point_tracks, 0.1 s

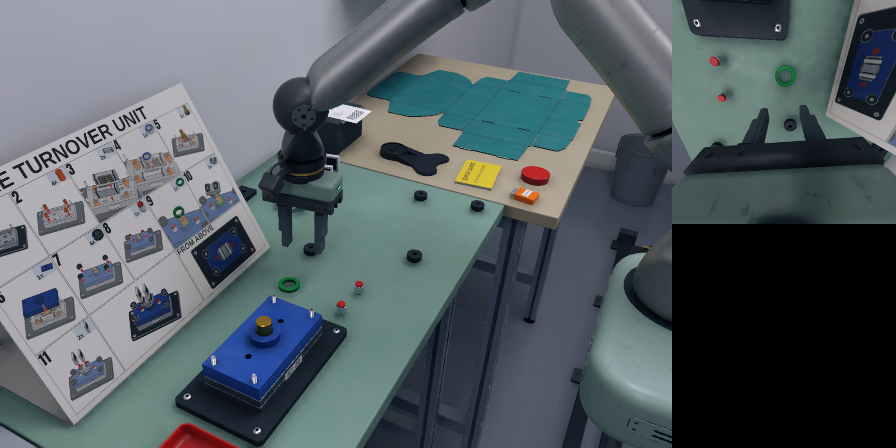R -51 27 963, -2 84 55, -94 -21 29, 44. Base. Camera 1467, 1 -84 -54
0: (301.2, 172.1, 0.898)
1: (321.4, 244.5, 0.954)
2: (283.6, 235.7, 0.972)
base: (0.000, 0.000, 0.000)

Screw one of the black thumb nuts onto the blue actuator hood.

0: (307.1, 167.5, 0.935)
1: (326.4, 237.2, 0.992)
2: (289.5, 229.4, 1.009)
